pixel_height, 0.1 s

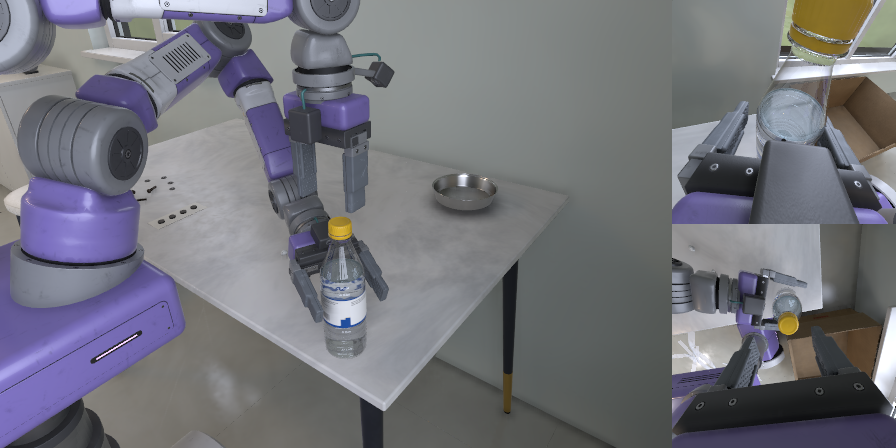R -19 251 538, 0 100 0, 76 0 -65, 69. L -1 413 526, 39 34 -85, -91 0 -42, 90. Camera 510, -2 48 87, 100 5 0

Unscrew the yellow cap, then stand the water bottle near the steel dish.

R332198250500500500490 L348299098500500500494
